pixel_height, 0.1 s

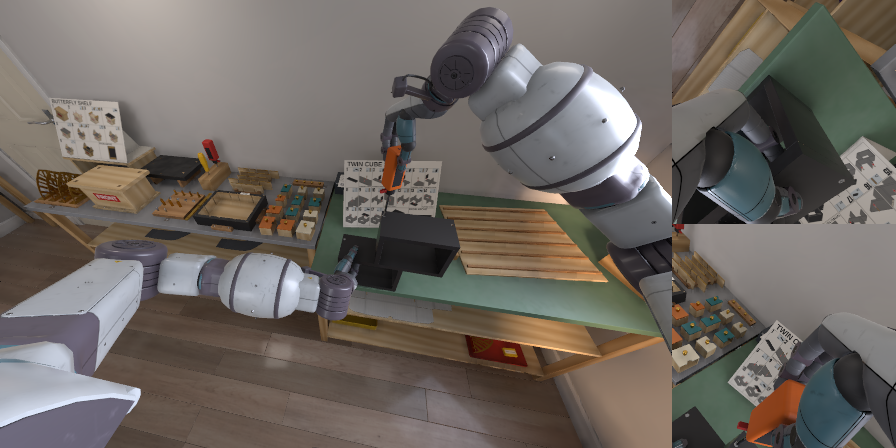R 143 278 507, -3 100 -1, -18 0 98, 35, tips 13 28 152, 31 81 154, 7 86 154. L 63 619 468, 40 1 92, 0 -100 1, 10, tips 22 -37 155, 29 -67 154, 6 -67 153. Base. Camera 756, 0 71 71, 100 0 0

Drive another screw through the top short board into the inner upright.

R394155485500501500485t509542486i499475491m499486495 L353254137500500500490t501482495i500512495m500506497 B500500500
